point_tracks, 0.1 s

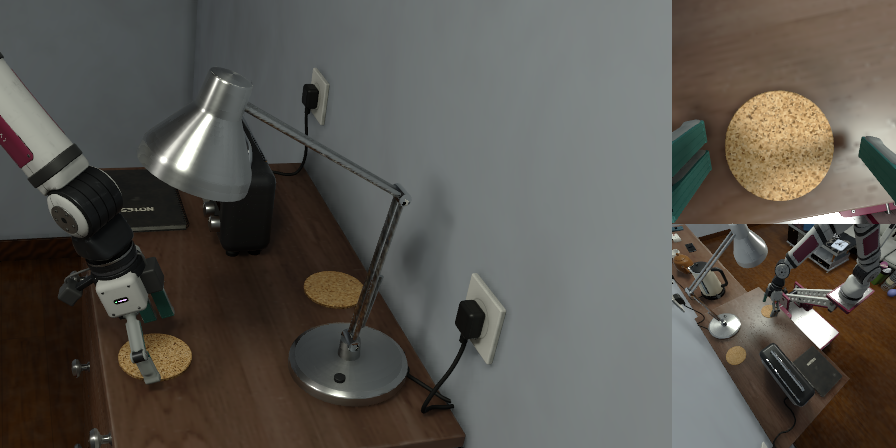R -245 169 1228, 24 80 55, 11 54 -83, 120. Camera 806, 13 -86 -49
0: (123.2, 280.0, 1.161)
1: (158.9, 314.8, 1.286)
2: (152.9, 382.2, 1.169)

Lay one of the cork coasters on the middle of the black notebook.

0: (133.5, 285.0, 1.172)
1: (168.4, 318.1, 1.297)
2: (163.4, 386.0, 1.181)
